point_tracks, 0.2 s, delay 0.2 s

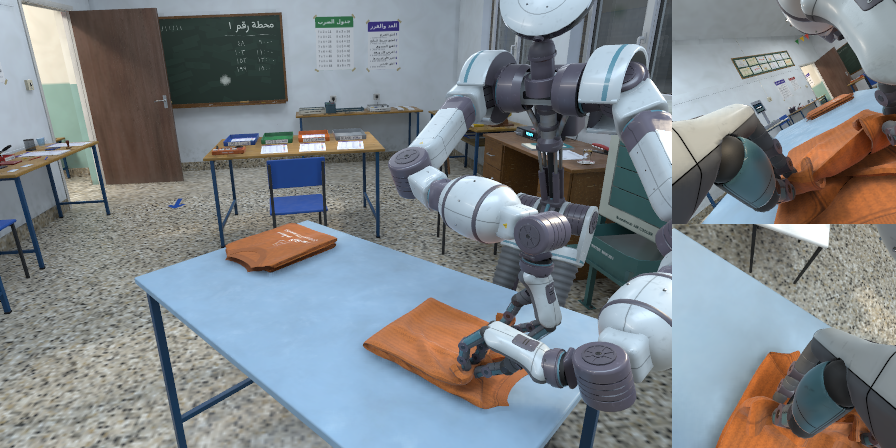R 404 237 1047, -39 60 70, 49 78 -40, 1, tips 20 41 154, 29 63 155, 5 63 154. L 286 286 936, -38 60 70, 64 72 -26, 1, tips 19 -43 154, 32 -61 155, 6 -66 154. Base. Camera 666, -4 -94 -34
0: (548.8, 301.2, 0.963)
1: (508.3, 322.3, 1.051)
2: (514.2, 330.4, 1.043)
3: (0.020, 0.041, 0.154)
4: (0.029, 0.063, 0.155)
5: (0.005, 0.063, 0.154)
10: (513.0, 338.0, 0.851)
11: (478.2, 366.8, 0.933)
12: (470.9, 358.7, 0.938)
13: (0.019, -0.043, 0.154)
14: (0.032, -0.061, 0.155)
15: (0.006, -0.066, 0.154)
base: (0.000, 0.000, 0.000)

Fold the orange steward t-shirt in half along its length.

0: (552.5, 306.8, 0.960)
1: (506.8, 320.0, 1.054)
2: (518.2, 337.3, 1.039)
3: (0.021, 0.034, 0.153)
4: (0.030, 0.084, 0.156)
5: (0.006, 0.082, 0.154)
10: (516.2, 342.9, 0.848)
11: (483.0, 373.7, 0.929)
12: (468.4, 356.5, 0.939)
13: (0.021, -0.034, 0.153)
14: (0.030, -0.082, 0.154)
15: (0.006, -0.081, 0.154)
